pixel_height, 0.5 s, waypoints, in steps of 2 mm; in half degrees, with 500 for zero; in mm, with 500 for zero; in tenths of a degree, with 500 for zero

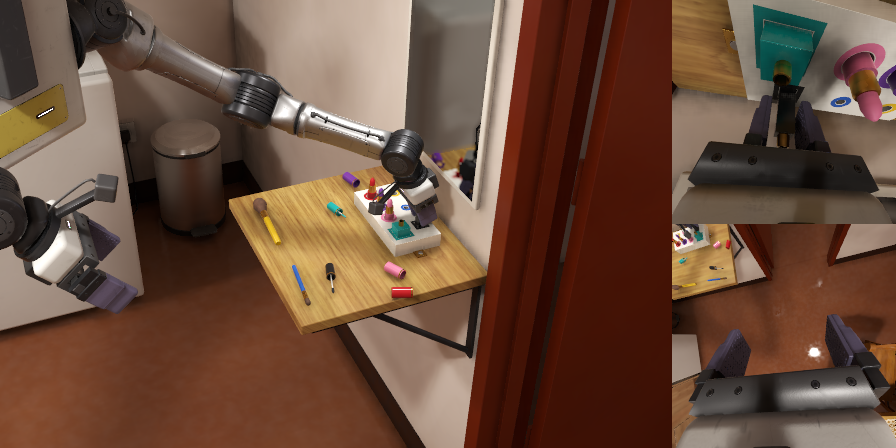R -270 697 866, 62 74 28, 37 4 -93, 94. L 196 1115 1590, 31 94 13, -39 0 92, 30. Base. Camera 2016, 0 58 81, 100 -1 0

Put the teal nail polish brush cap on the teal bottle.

R110270660 L407186481479474497500 B500500500
